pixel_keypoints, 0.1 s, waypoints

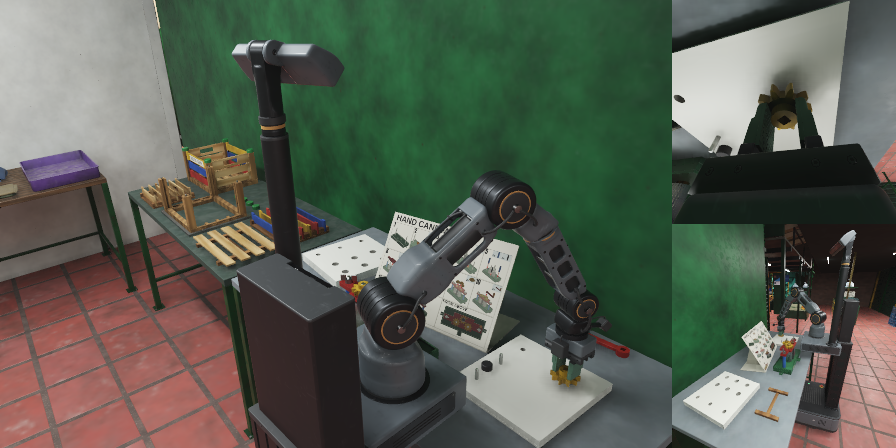R 548 343 1252, 7 91 40, 54 31 -78, 29. Base. Camera 918, -7 -91 -40

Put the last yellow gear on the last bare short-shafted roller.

R719632499708690495721701502 B500500500
